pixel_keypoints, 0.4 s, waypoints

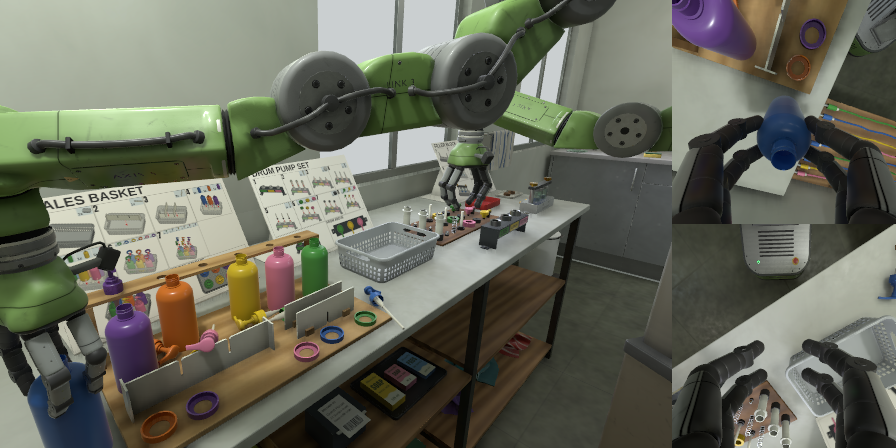R 326 -57 934, 0 95 31, -97 7 -22, 41, tips 18 -29 147, 18 28 147, -18 28 147, -18 -28 147. L -307 179 409, 1 95 31, 87 14 -47, 42, tips 20 29 146, 18 -30 146, -18 -29 146, -18 29 146. Base. Camera 1276, 0 -95 -31

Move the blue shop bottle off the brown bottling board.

R631395500637464501614466499t500500501i500500500m500500500r500500500 L196614506234767513214743497t499485496i500522494m500522494r500478494 B500500500
